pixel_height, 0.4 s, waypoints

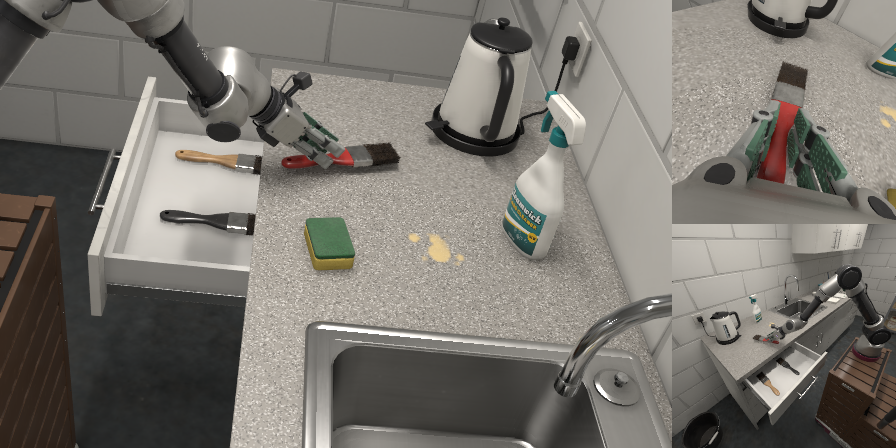R 100 847 1265, 72 64 26, 34 0 -94, 22. Camera 1186, 9 62 78, 99 -14 0

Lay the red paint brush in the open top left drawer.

R327133371500500500478
